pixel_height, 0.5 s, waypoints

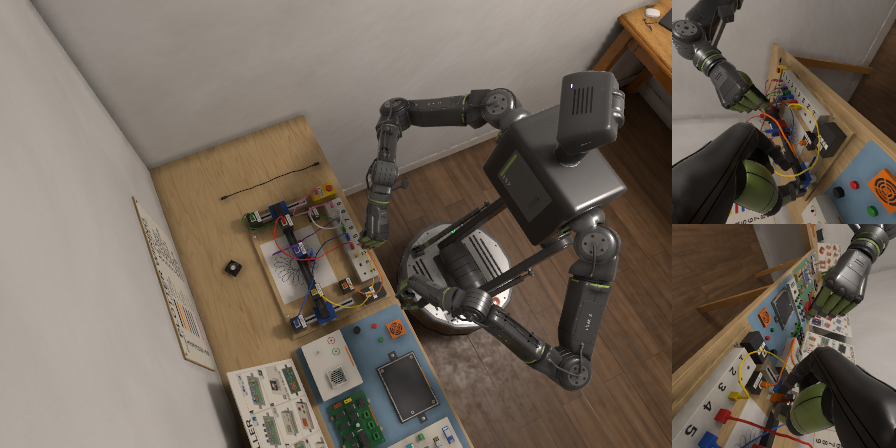R 120 1275 470, -52 82 -23, 41 0 -91, 0, tips 15 37 124, 16 59 125, 7 45 62, -10 43 56, -22 42 51. L 222 1258 295, -61 75 -28, 41 0 -91, 7, tips 15 -31 124, 15 -62 125, 7 -44 75, -10 -40 66, -22 -39 59. Base. Camera 1424, 3 92 38, 100 -3 0

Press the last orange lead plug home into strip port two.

R361256095499499499500t502512496i502488496m500500501r500500500l501500500 L401299165500500500499t500501500i500500500m500500499r500500500l500500499 B500500500
